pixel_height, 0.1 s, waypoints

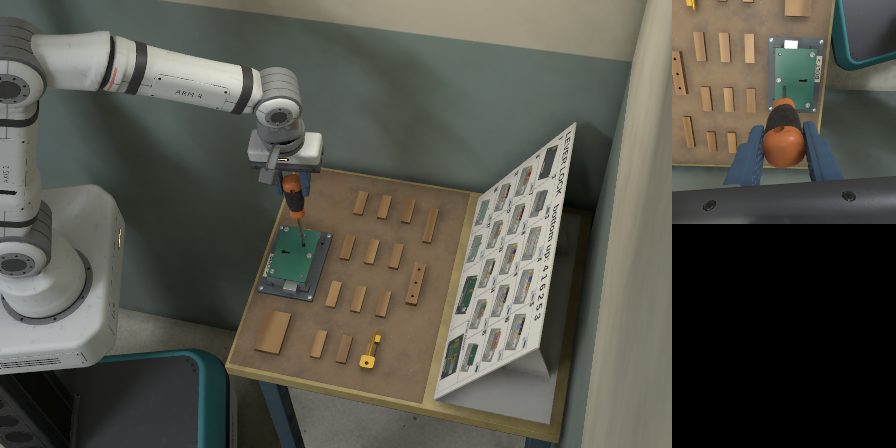R -178 1306 951, -1 100 0, -99 -1 13, 32. Base. Camera 1544, -7 83 55, 100 8 0

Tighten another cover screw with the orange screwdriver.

R289182238500443500468 B501500500
